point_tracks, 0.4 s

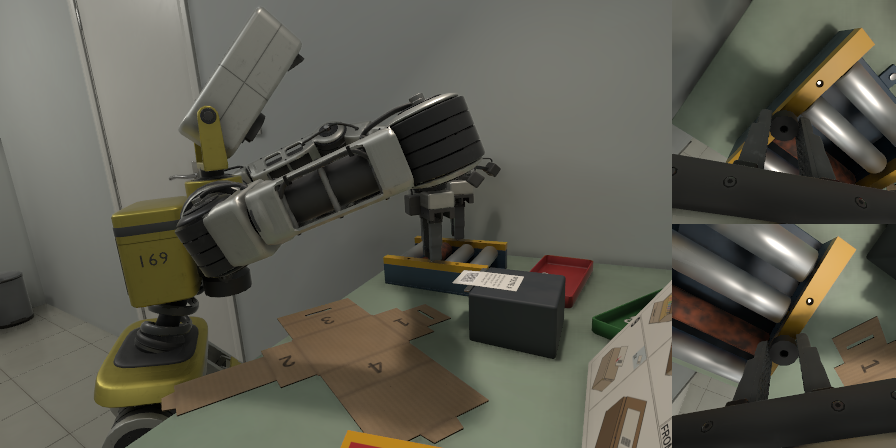R 185 52 722, 9 97 22, 13 20 -97, 26. L 275 17 848, 9 97 22, -11 23 -97, 26. Base. Camera 301, -9 -97 -21
0: (428.5, 188.5, 0.696)
1: (426.5, 246.9, 0.744)
2: (435.6, 253.5, 0.699)
10: (455.3, 177.7, 0.821)
11: (458.6, 233.1, 0.825)
12: (454.4, 228.1, 0.870)
base: (0.000, 0.000, 0.000)

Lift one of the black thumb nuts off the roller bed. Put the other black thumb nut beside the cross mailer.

0: (428.5, 187.4, 0.695)
1: (425.5, 246.4, 0.741)
2: (436.6, 252.0, 0.701)
10: (455.5, 176.7, 0.822)
11: (460.0, 231.7, 0.828)
12: (453.6, 227.5, 0.869)
